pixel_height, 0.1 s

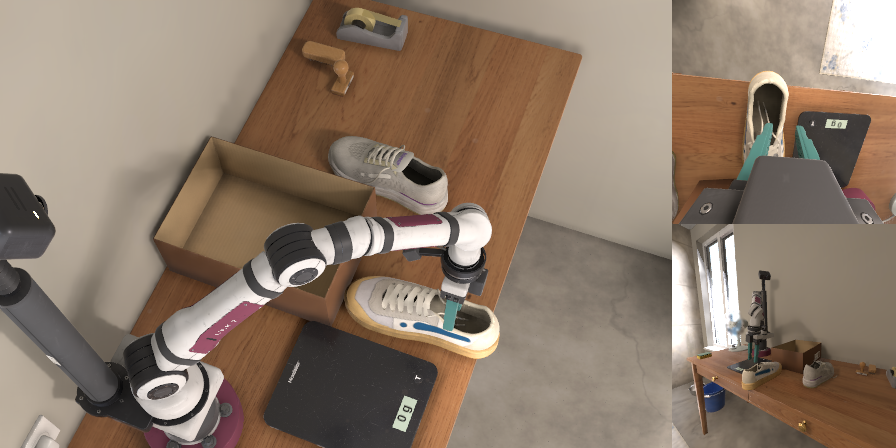R 104 1383 590, -6 99 -15, -36 -16 -92, 33. Camera 1509, -6 87 49, 100 7 0

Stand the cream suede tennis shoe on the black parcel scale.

R452313125500500500500
